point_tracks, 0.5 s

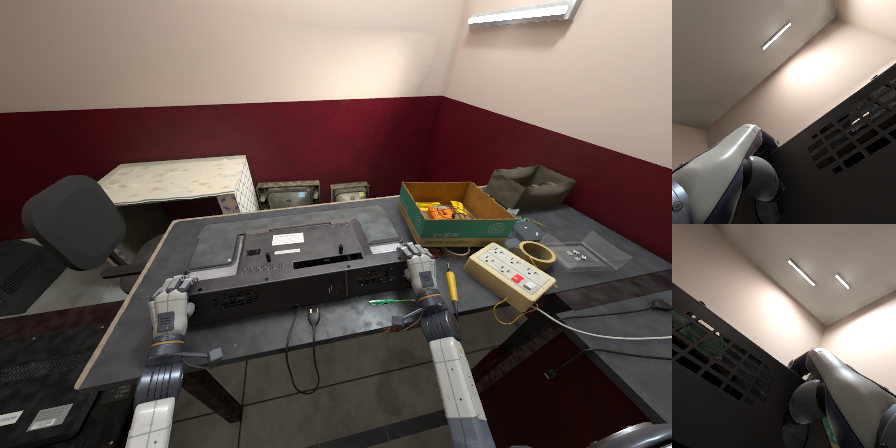R 200 91 686, -18 -35 92, -6 -93 -37, 0, tips 18 50 116, 22 60 124, 5 60 125, -12 54 121, -27 58 109. L -380 159 596, -18 -33 92, 6 93 35, 0, tips 16 -43 121, 21 -54 124, 3 -54 125, -11 -56 121, -28 -52 109. Base. Camera 582, 0 -78 -63
0: (421.3, 274.7, 0.576)
1: (400.3, 255.5, 0.690)
2: (400.6, 249.7, 0.682)
3: (0.018, 0.050, 0.116)
4: (0.022, 0.060, 0.124)
5: (0.005, 0.060, 0.125)
6: (-0.012, 0.054, 0.121)
7: (-0.027, 0.058, 0.109)
10: (169.5, 314.9, 0.485)
11: (193.1, 285.9, 0.600)
12: (191.0, 279.6, 0.593)
13: (0.016, -0.043, 0.121)
14: (0.021, -0.054, 0.124)
15: (0.003, -0.054, 0.125)
16: (-0.011, -0.056, 0.121)
17: (-0.028, -0.052, 0.109)
base: (0.000, 0.000, 0.000)

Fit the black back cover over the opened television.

0: (420.1, 275.9, 0.579)
1: (399.3, 257.2, 0.694)
2: (399.5, 251.4, 0.687)
3: (0.017, 0.069, 0.106)
4: (0.019, 0.030, 0.108)
5: (0.005, 0.039, 0.112)
6: (-0.011, 0.049, 0.118)
10: (172.2, 316.2, 0.490)
11: (195.0, 287.2, 0.604)
12: (192.8, 280.9, 0.597)
13: (0.021, -0.075, 0.101)
14: (0.019, -0.025, 0.107)
15: (0.005, -0.036, 0.113)
16: (-0.011, -0.045, 0.115)
